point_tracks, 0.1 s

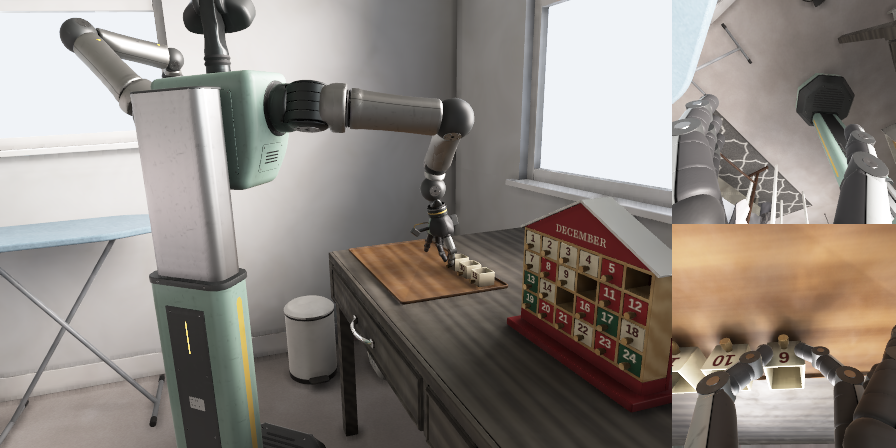R 354 109 1470, 25 93 26, -24 -20 95, 22, tips 0 -21 145, 23 103 129, 0 19 147, -23 98 133. L -552 -272 1652, 5 97 24, 91 5 -41, 126, tips 0 76 145, 23 -74 147, 0 -74 147, -23 -74 147. Base. Camera 1303, -5 -97 -24
0: (438.9, 222.2, 1.439)
1: (449.5, 259.2, 1.450)
2: (443.2, 255.6, 1.490)
3: (0.000, -0.021, 0.145)
4: (0.023, 0.103, 0.129)
5: (0.000, 0.019, 0.147)
6: (-0.023, 0.098, 0.133)
10: (176.2, 112.6, 1.624)
11: (197.0, 146.7, 1.623)
12: (165.2, 147.4, 1.682)
13: (0.000, 0.076, 0.145)
14: (0.023, -0.074, 0.147)
15: (0.000, -0.074, 0.147)
16: (-0.023, -0.074, 0.147)
base: (0.000, 0.000, 0.000)

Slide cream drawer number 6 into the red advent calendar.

0: (440.0, 228.4, 1.444)
1: (449.9, 264.8, 1.459)
2: (444.8, 261.7, 1.492)
3: (0.000, -0.016, 0.145)
4: (0.023, 0.102, 0.129)
5: (0.000, 0.014, 0.147)
6: (-0.023, 0.102, 0.129)
10: (176.3, 112.6, 1.624)
11: (197.0, 146.7, 1.623)
12: (165.2, 147.3, 1.682)
